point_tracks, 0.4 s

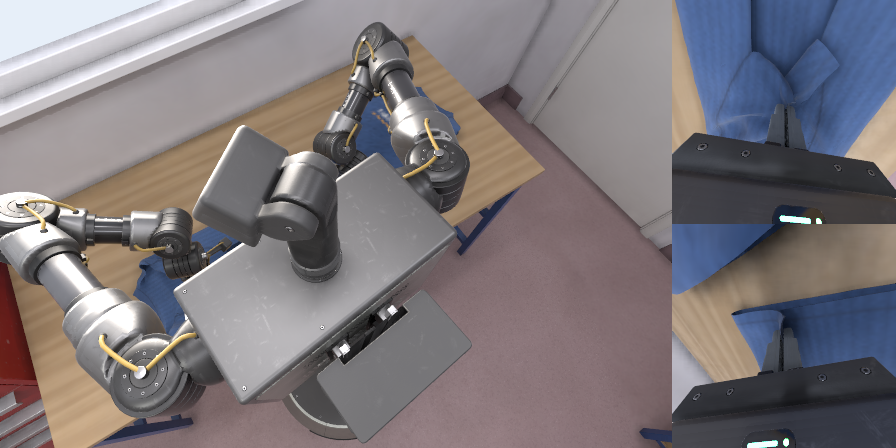R -1 -130 1152, -20 5 98, 48 88 5, 3. L -338 133 1017, -7 27 96, 44 87 -21, 2. Base. Camera 1021, -2 -41 -91
0: (343.5, 173.0, 1.034)
1: (332.9, 176.7, 1.151)
2: (336.5, 183.3, 1.153)
10: (195.5, 265.8, 0.902)
11: (209.8, 276.8, 1.015)
12: (206.8, 269.3, 1.020)
base: (0.000, 0.000, 0.000)

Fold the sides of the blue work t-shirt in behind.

0: (343.9, 173.0, 1.033)
1: (333.0, 176.6, 1.150)
2: (337.2, 184.3, 1.151)
10: (197.9, 268.1, 0.905)
11: (212.7, 281.5, 1.016)
12: (207.5, 269.0, 1.024)
